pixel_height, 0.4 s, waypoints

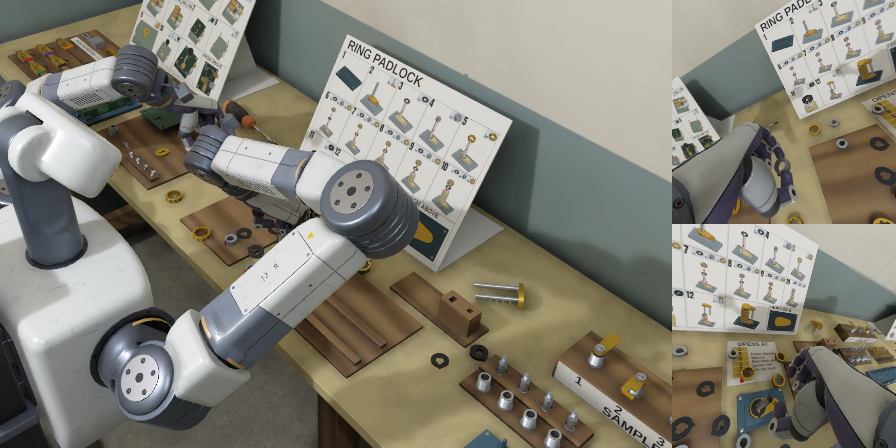R -75 844 996, -2 98 18, 100 1 6, 23, tips 16 21 107, 17 73 108, 6 44 74, -10 40 66, -21 39 59. L -236 833 1223, 12 99 -10, -64 0 -77, 9, tips 18 -30 107, 18 -63 108, 6 -45 63, -10 -43 56, -22 -42 51. Base. Camera 952, 1 64 77, 100 -1 0

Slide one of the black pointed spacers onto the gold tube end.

R308243099499439500501t500500500i500500500m500500500r500500500l500500500 L216156117500488500491t500497498i501506497m500500500r500500500l501501500 B500500500
